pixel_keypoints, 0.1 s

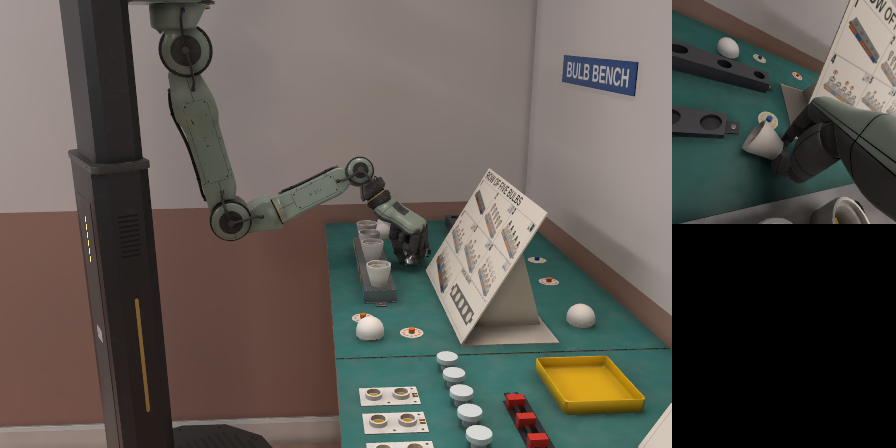R 191 88 1742, 7 93 36, 88 11 -45, 9, tips 19 36 148, 21 75 150, 8 54 76, -13 52 68. Base. Camera 593, -2 -96 -28

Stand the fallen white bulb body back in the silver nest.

R571484504569547502576549505t502512497i502488497m500500500r500500500 B500500500
